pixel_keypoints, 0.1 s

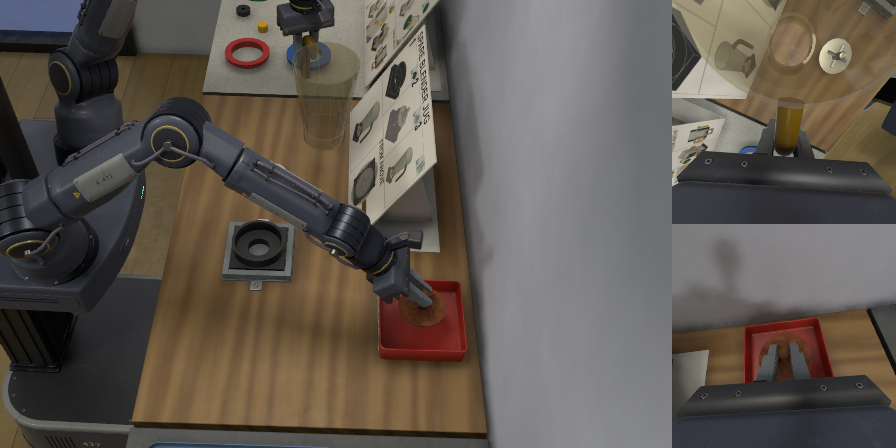R 160 129 1361, 65 53 54, -8 76 -65, 17. L -65 -364 1605, -3 65 76, -93 26 -26, 21. Base. Camera 1219, 3 -65 -76

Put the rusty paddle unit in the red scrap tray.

R546565511586606506586620514 L469173500464247501474244498 B500500500
